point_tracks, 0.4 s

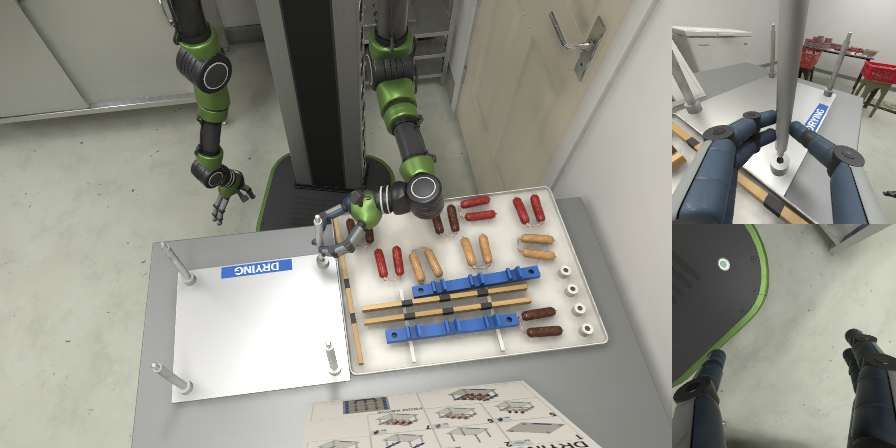R -334 -55 1682, -6 60 80, -69 55 -47, 126, tips 0 -75 146, 12 74 147, -12 74 147. L -29 42 1067, -76 65 -3, -60 -68 43, 10, tips 0 13 145, 12 -14 146, -12 -14 146. Base. Camera 1820, -6 -50 -87
0: (230.1, 182.2, 1.586)
1: (251.0, 194.7, 1.716)
2: (216.3, 218.5, 1.648)
3: (0.000, -0.075, 0.146)
4: (0.012, 0.074, 0.147)
5: (-0.012, 0.074, 0.147)
10: (364.7, 205.7, 1.070)
11: (317.1, 238.0, 1.074)
12: (325.6, 248.0, 1.061)
13: (0.000, 0.013, 0.145)
14: (0.012, -0.014, 0.146)
15: (-0.012, -0.014, 0.146)
base: (0.000, 0.000, 0.000)

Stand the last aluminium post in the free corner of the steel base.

10: (364.7, 206.6, 1.072)
11: (318.7, 240.5, 1.075)
12: (324.2, 247.1, 1.066)
13: (0.000, 0.001, 0.140)
14: (0.012, -0.005, 0.143)
15: (-0.012, -0.005, 0.143)
